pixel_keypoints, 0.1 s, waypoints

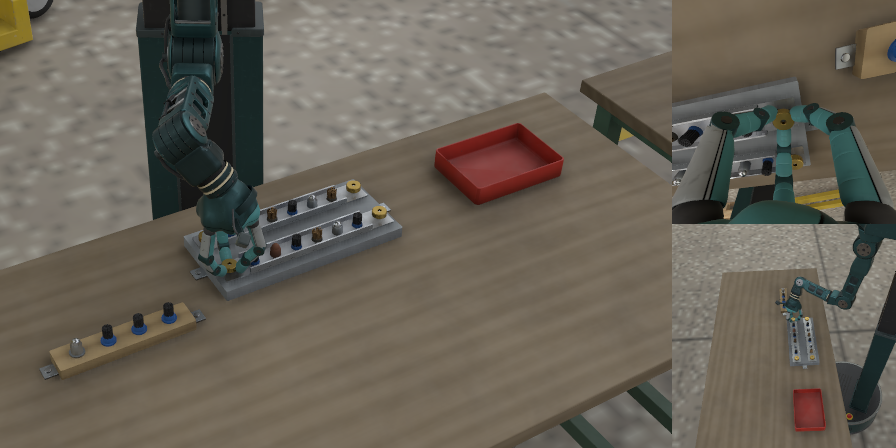R -172 63 1808, -4 78 63, -98 -15 12, 18, tips 0 -18 152, 15 8 151, -15 9 152. Base. Camera 1229, 4 -78 -63

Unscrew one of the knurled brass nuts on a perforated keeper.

R392469499400556501387557497t500504497i495497497m507496497 B500500500
